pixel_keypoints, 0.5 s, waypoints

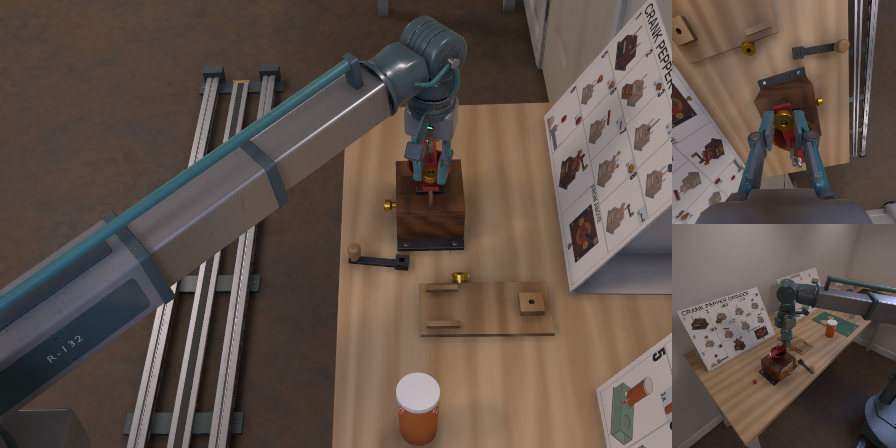R 147 -83 1357, 7 68 73, -96 -16 24, 24. Camera 1096, -7 -68 -73

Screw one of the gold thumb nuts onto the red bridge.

R594329501595430496592409505
